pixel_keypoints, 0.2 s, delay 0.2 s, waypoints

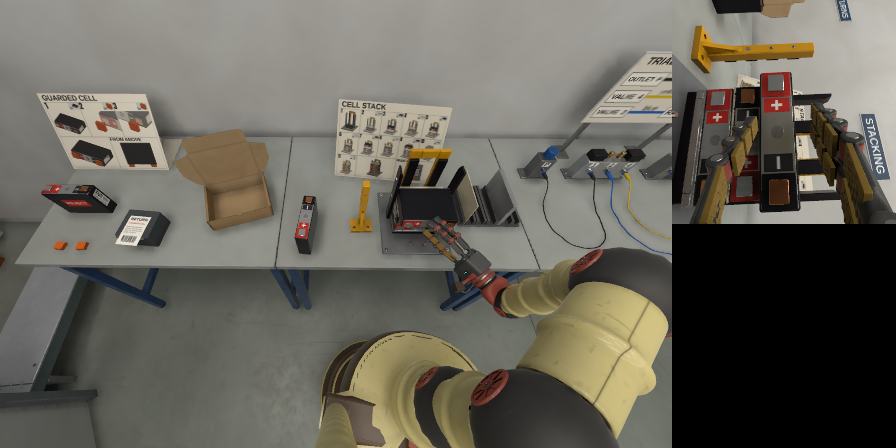R 299 20 826, -61 -69 38, 1 -49 -87, 61. Base. Camera 896, 0 -50 -86

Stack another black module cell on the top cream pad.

R627544483593510484601491483 B500500500
